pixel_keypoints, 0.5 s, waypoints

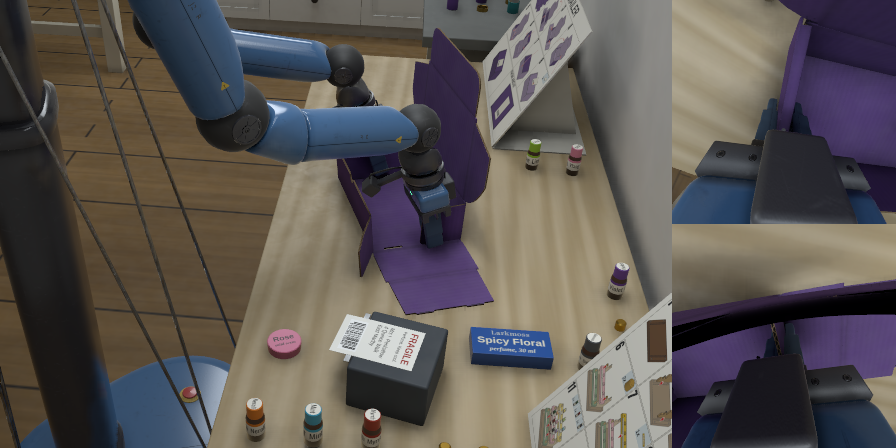R 166 22 1404, 18 76 62, 26 57 -78, 6. L 81 -116 1581, 31 73 61, 25 56 -79, 21. Base. Camera 851, 2 -81 -58

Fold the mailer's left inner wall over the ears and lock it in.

R587440502593517500596528504 L523335502542414508539406498 B500500500
